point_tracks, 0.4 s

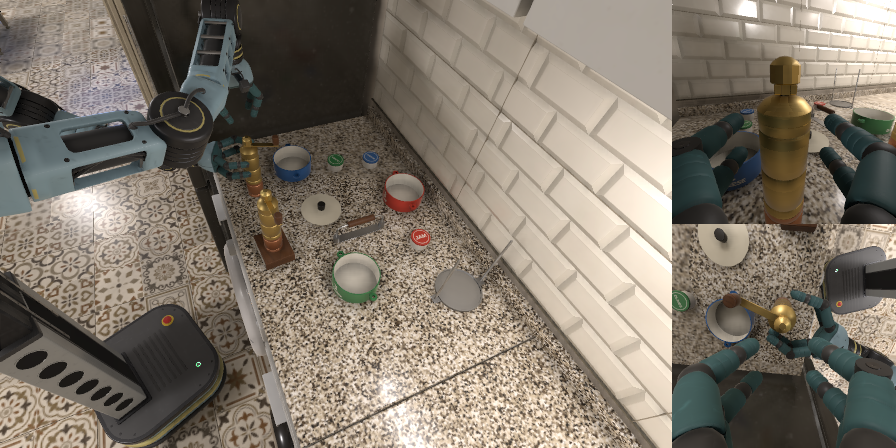R -241 -280 876, -7 61 79, -86 37 -36, 44, tips 18 -30 131, 19 30 131, -19 30 131, -19 -30 131. L -244 -183 977, 100 3 4, 0 79 -61, 74, tips 18 45 131, 19 -45 131, -19 -45 131, -19 45 131. Base. Camera 813, 5 -61 -79
0: (229.9, 63.9, 0.781)
1: (250.3, 107.2, 0.887)
2: (225.6, 113.9, 0.864)
3: (0.018, -0.030, 0.131)
4: (0.019, 0.030, 0.131)
5: (-0.019, 0.030, 0.131)
6: (-0.019, -0.030, 0.131)
10: (203.2, 155.4, 0.973)
11: (244.3, 168.8, 0.948)
12: (249.5, 145.8, 1.006)
13: (0.018, 0.045, 0.131)
14: (0.019, -0.045, 0.131)
15: (-0.019, -0.045, 0.131)
16: (-0.019, 0.045, 0.131)
base: (0.000, 0.000, 0.000)

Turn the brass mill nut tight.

0: (229.8, 64.0, 0.781)
1: (250.2, 107.3, 0.887)
2: (225.4, 114.0, 0.864)
4: (0.019, 0.031, 0.131)
10: (192.1, 155.1, 0.972)
11: (232.8, 168.5, 0.948)
12: (238.7, 145.5, 1.005)
15: (-0.019, -0.046, 0.131)
